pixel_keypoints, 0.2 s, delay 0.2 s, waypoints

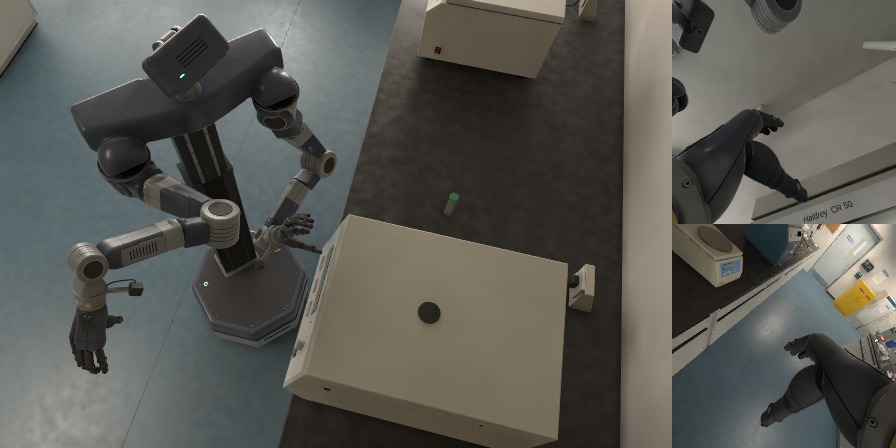R -518 275 1266, -2 46 89, -15 88 -45, 96, tips 15 -12 123, 21 106 124, 4 106 125, -13 107 122, -28 104 102. L -64 46 1522, 88 23 -42, 24 54 81, 96, tips 15 12 123, 21 -106 124, 4 -106 125, -13 -107 122, -28 -104 102. Camera 2638, 2 -46 -89

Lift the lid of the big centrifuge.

R256655500284641500267714500 L445510501487542501475510501
